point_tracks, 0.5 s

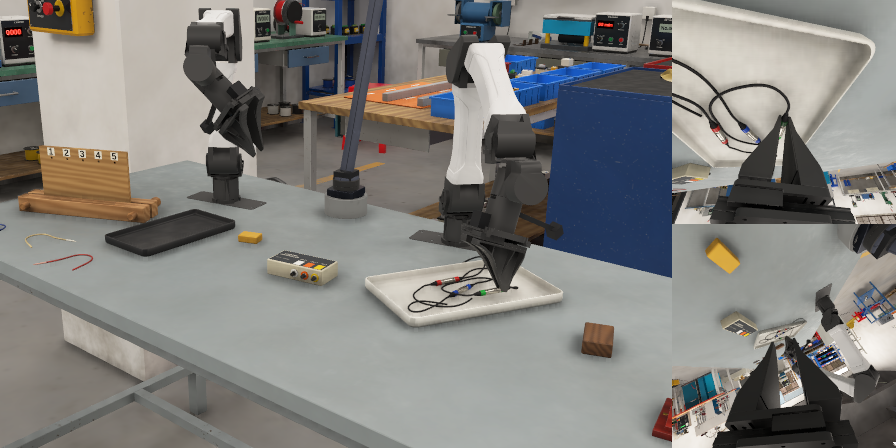R -166 -154 1646, 69 73 0, 55 -52 65, 24. L 293 106 1402, -27 96 6, 36 16 -92, 9. Camera 564, 1 -95 -31
0: (213.7, 105.2, 1.645)
1: (247.3, 152.8, 1.631)
2: (260.4, 142.9, 1.660)
10: (522.1, 217.4, 1.394)
11: (507.4, 285.4, 1.389)
12: (498.3, 281.6, 1.415)

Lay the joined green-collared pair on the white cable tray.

0: (213.4, 105.0, 1.647)
1: (247.0, 152.5, 1.634)
2: (260.1, 142.7, 1.662)
10: (521.9, 220.4, 1.397)
11: (505.9, 287.7, 1.394)
12: (499.6, 285.1, 1.413)
